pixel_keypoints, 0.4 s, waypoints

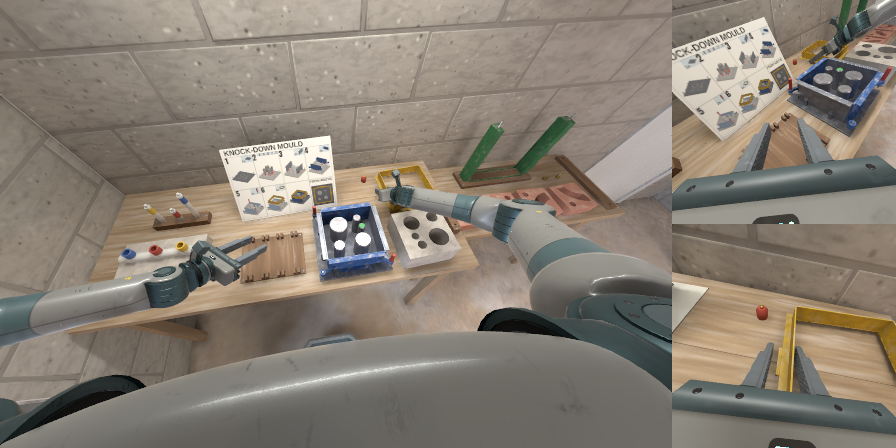R 215 -157 1042, -17 -23 96, 97 -19 12, 39. L -254 64 707, 43 -28 86, 85 44 -28, 50. Base. Head -9 57. Camera 1617, 0 -54 -84

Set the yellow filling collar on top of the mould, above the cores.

R556450492543447496548447491 L387552500 B500500500 E501500
